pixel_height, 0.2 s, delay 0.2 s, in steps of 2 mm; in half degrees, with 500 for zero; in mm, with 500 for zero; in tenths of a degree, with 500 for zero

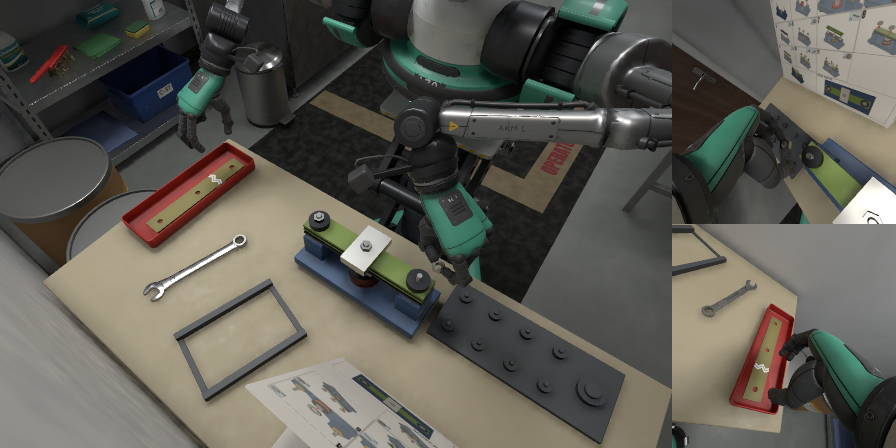R -273 589 669, 1 100 0, -75 1 -67, 54, tips 15 12 125, 24 81 125, 7 81 125, -10 40 66, -22 39 60. L 138 542 319, 1 100 0, -53 0 84, 5, tips 18 -32 106, 19 -60 108, 6 -45 62, -10 -42 56, -22 -42 51. Base. Camera 1542, -2 80 60, 100 3 0

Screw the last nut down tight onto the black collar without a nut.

R212136477500500500499t500501500i500500500m500500500r500500499l500500500 L429271488500490500495t501492496i502510495m500501501r500501501l501501501 B500500500
